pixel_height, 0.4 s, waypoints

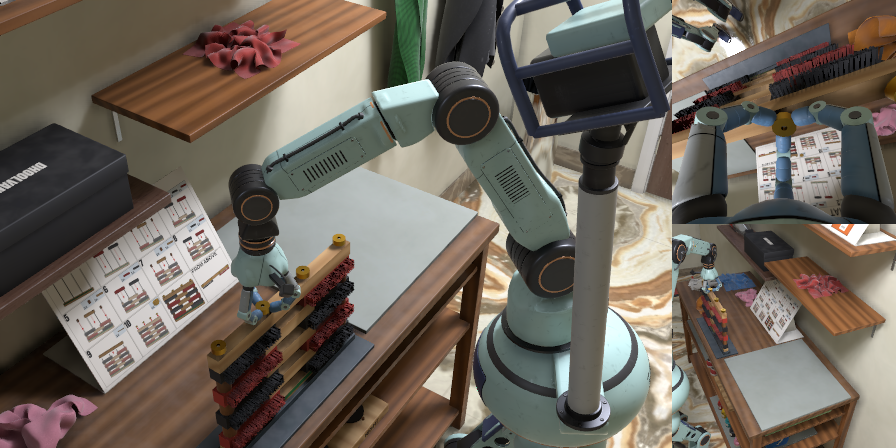R -135 1006 1048, 0 100 -1, -100 0 -7, 20, tips 0 -18 132, 16 9 132, -16 8 132. Base. Camera 1289, 0 61 79, 100 1 0

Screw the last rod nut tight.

R262311283499610500485t500504498i492497495m507497496 B500500500
